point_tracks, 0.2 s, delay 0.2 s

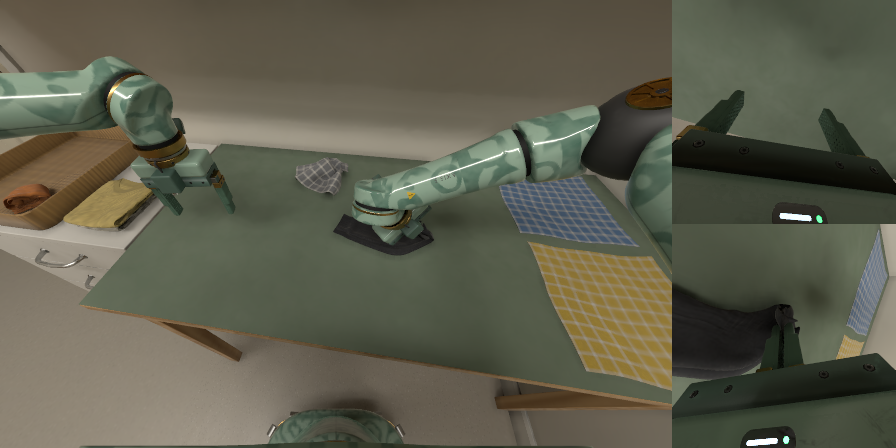R 192 9 538, 60 23 77, 65 -71 -29, 4. L -273 -34 461, 1 65 76, 100 -3 1, 100. Base. Head 0 50. Camera 1253, 0 -64 -77
0: (395.4, 214.0, 0.445)
1: (411.1, 230.3, 0.541)
2: (418.5, 223.4, 0.534)
10: (168.6, 155.5, 0.370)
11: (231.5, 205.9, 0.462)
12: (173.2, 207.5, 0.461)
base: (0.000, 0.000, 0.000)
head: (0.000, 0.874)

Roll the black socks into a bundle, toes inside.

0: (388.7, 221.6, 0.452)
1: (407.4, 234.4, 0.547)
2: (413.7, 228.3, 0.540)
10: (168.8, 155.6, 0.370)
11: (231.6, 205.9, 0.462)
12: (173.4, 207.5, 0.461)
